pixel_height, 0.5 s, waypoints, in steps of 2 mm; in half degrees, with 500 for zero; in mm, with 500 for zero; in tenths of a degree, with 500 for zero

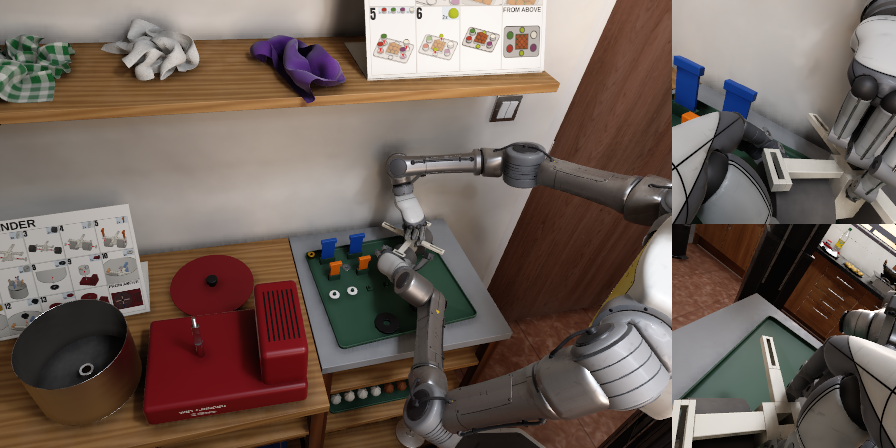R 309 1004 1052, 6 100 1, 37 -1 -93, 18, tips 15 28 133, 17 77 135, 7 48 68, -11 46 60. L 275 1042 997, 45 60 66, 83 0 -56, 76, tips 11 -4 133, 25 -96 135, 6 -97 136, -11 -47 60. Base. Camera 1915, 5 67 74, 100 -7 0

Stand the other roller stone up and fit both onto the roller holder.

R411237455500500500485t502540483i507457480m500500500r500499501 L399259436500500500524t498510500i500486500m500486499r500503510 B500500500
